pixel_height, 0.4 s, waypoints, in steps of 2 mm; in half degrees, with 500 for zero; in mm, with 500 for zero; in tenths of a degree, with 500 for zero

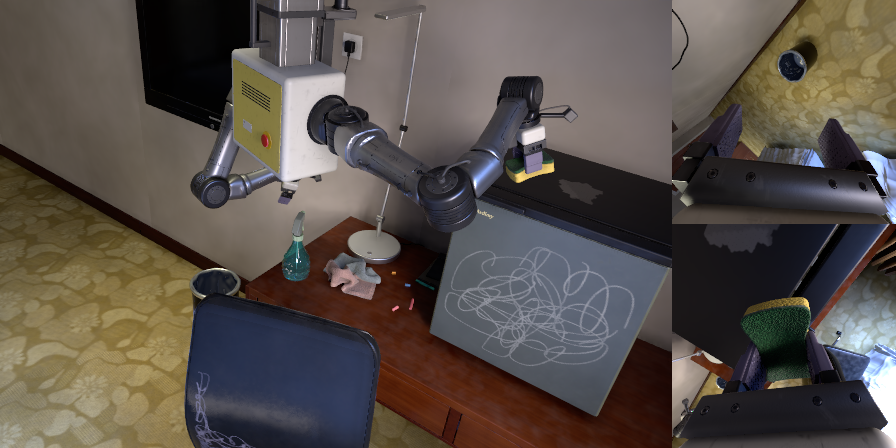R 493 487 1161, 35 94 5, 16 0 -99, 48. L -112 935 1784, -28 85 44, 0 46 -89, 94. Base. Camera 1867, 4 51 86, 100 -8 0

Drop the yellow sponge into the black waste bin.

R526161690500500500497 L284188467 B469586513
